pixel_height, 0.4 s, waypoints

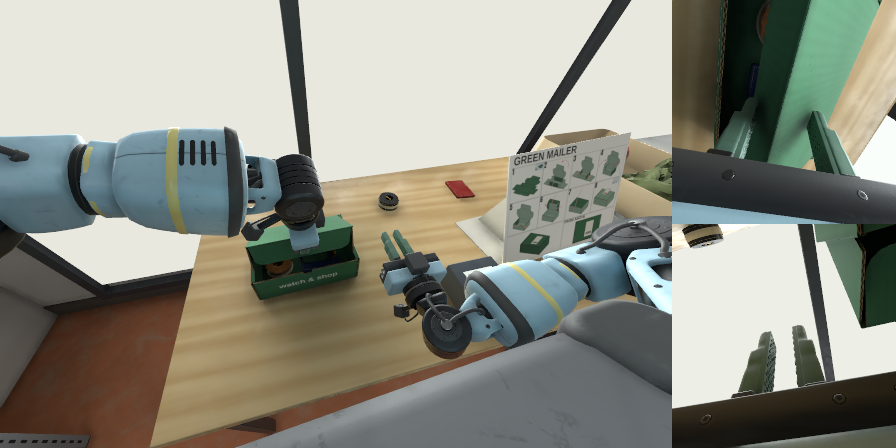R 124 381 329, -25 0 97, -97 -3 -25, 18. L -77 386 332, -10 93 35, -26 -36 90, 49. Base. Head -15 46. Camera 528, 0 72 70, 100 0 0

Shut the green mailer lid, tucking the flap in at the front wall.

R394234151500500500500 L303248117506500502510 B500500500
